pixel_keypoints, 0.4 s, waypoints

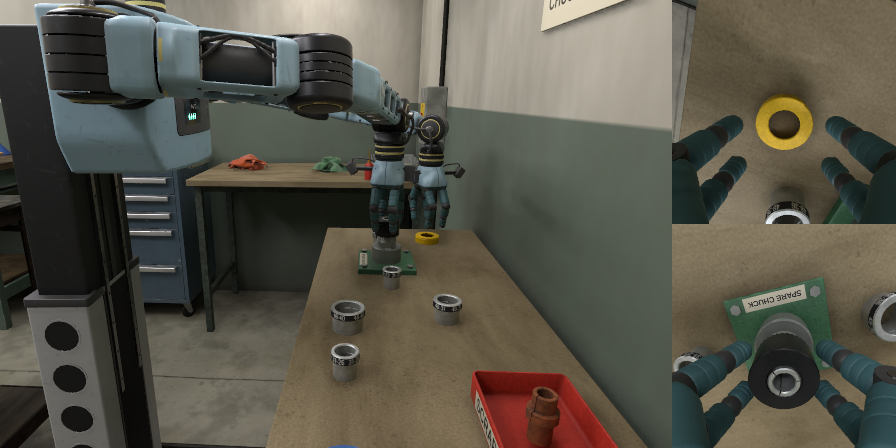R 108 -4 941, 0 96 28, 28 -27 92, 47, tips 18 -31 130, 19 32 131, -19 32 131, -19 -32 131. L 229 -14 1107, 0 96 28, 26 27 -93, 62, tips 19 39 131, 19 -39 131, -19 -39 131, -19 39 131. Base. Camera 351, 0 -96 -27

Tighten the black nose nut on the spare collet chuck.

R552412500561500511538492488t500500500i500500500m500500500 L593419500599497497582483503t500500500i500500500m500500500r500500499 B500500500
